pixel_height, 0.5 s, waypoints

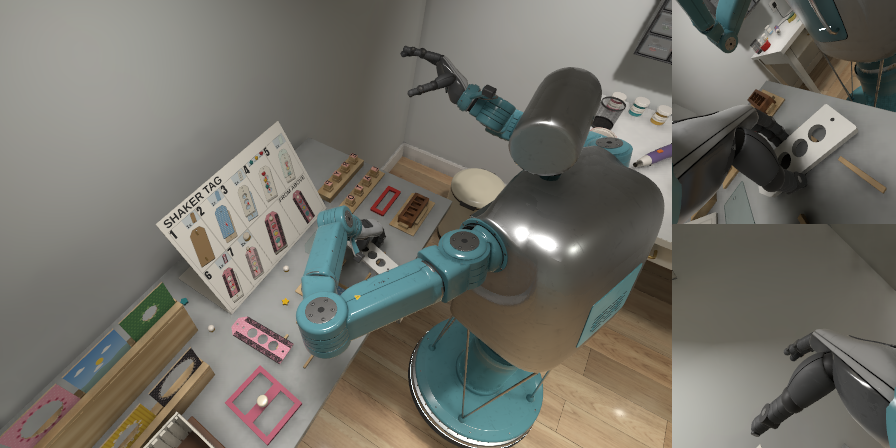R 173 552 885, -100 -5 -7, -5 -33 94, 96, tips 15 -12 123, 21 106 124, 4 106 125. L 88 953 658, 0 100 1, -76 0 -66, 54, tips 15 -11 125, 21 -79 126, 4 -80 125. Base. Camera 975, 0 79 62, 100 0 0

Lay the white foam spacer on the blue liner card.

L367245041500500500485t500490500i500508499m500505499 B500500500
